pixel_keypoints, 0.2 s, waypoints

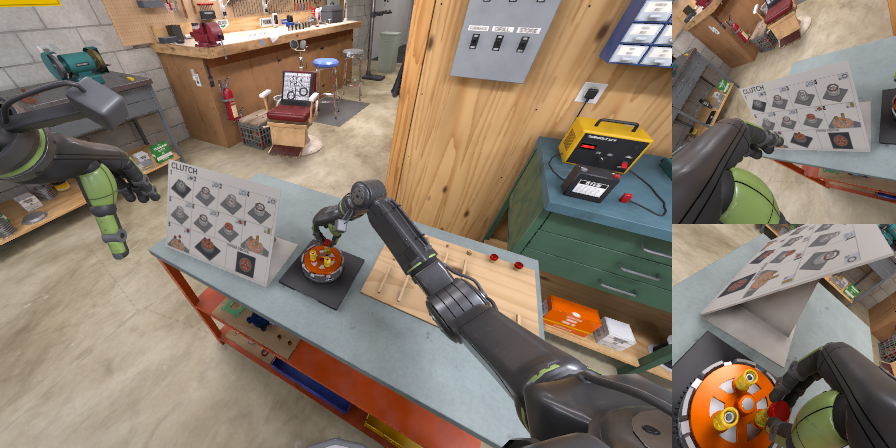R -26 51 737, 0 74 68, -88 -32 35, 14, tips 15 32 124, 24 59 126, 6 63 125, -10 43 56, -22 42 51. L -277 -8 350, 0 74 67, 22 65 -72, 96, tips 15 12 123, 21 -106 124, 4 -106 125, -13 -107 122, -28 -104 102. Base. Camera 657, 0 -74 -67

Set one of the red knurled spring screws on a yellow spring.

R489480506493529509487525502t501510497i499494498m500496498r500500500l500500500 L241364500 B500500500
